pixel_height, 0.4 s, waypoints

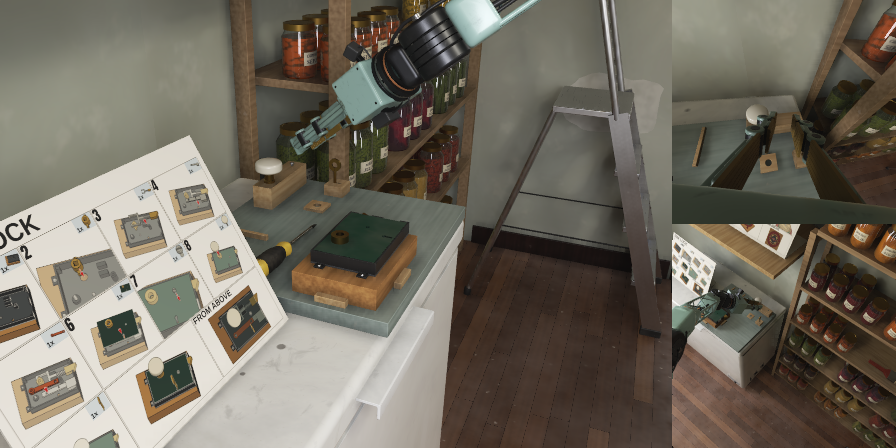R -49 409 1221, -59 62 51, 65 0 76, 30. Camera 559, 0 43 90, 100 0 0

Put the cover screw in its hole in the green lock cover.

R303136140500506501500
